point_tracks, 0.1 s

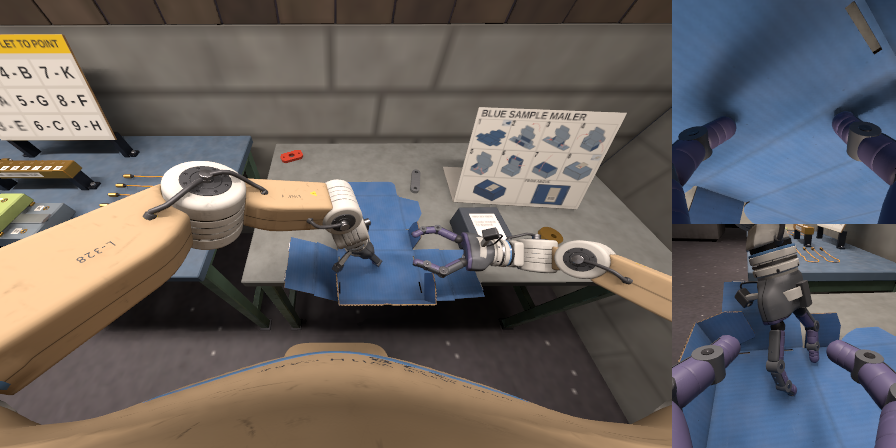R 195 56 527, -97 -4 22, 17 -80 57, 59, tips 0 -38 146, 0 37 146. L 80 88 664, 23 33 92, -77 -52 38, 66, tips 0 41 146, 0 -41 146. Base. Head 0 54. Camera 1410, 0 -58 -81
0: (474.7, 250.5, 0.500)
1: (418.7, 262.2, 0.504)
2: (417.2, 233.0, 0.549)
3: (0.000, -0.038, 0.146)
4: (0.000, 0.037, 0.146)
10: (356.1, 242.4, 0.554)
11: (350.3, 244.6, 0.681)
12: (374.0, 260.9, 0.648)
13: (0.000, 0.041, 0.146)
14: (0.000, -0.041, 0.146)
base: (0.000, 0.000, 0.000)
head: (-0.001, 0.948)

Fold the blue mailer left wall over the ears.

0: (474.8, 250.5, 0.500)
1: (418.9, 262.4, 0.504)
2: (417.3, 232.9, 0.550)
3: (0.000, -0.039, 0.146)
4: (0.000, 0.038, 0.146)
10: (353.0, 242.9, 0.559)
11: (347.6, 245.0, 0.685)
12: (371.2, 261.3, 0.653)
14: (0.000, -0.042, 0.147)
